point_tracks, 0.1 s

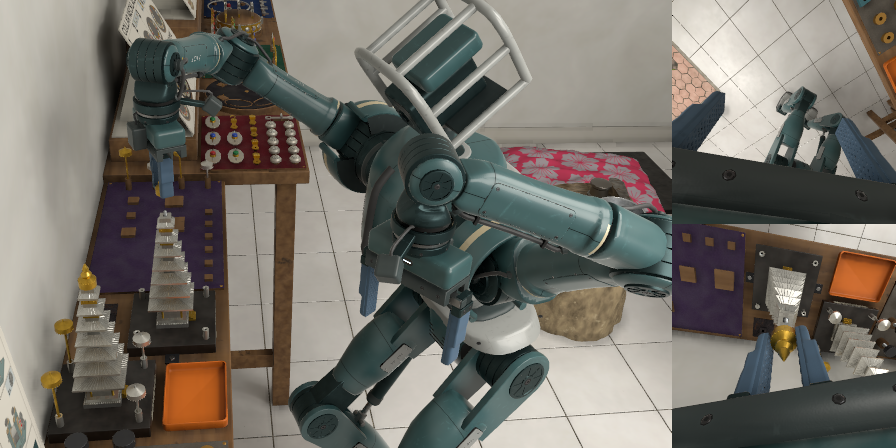R -278 -62 1218, -6 84 54, 50 50 -71, 24. L 84 122 892, -6 85 52, -74 -39 55, 110. Base. Camera 923, 6 -83 -55
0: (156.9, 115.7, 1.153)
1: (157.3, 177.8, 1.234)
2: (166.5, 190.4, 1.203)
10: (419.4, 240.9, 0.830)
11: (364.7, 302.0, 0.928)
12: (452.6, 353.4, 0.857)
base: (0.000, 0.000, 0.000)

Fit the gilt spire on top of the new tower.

0: (157.1, 118.9, 1.156)
1: (160.0, 184.1, 1.228)
2: (164.2, 189.8, 1.214)
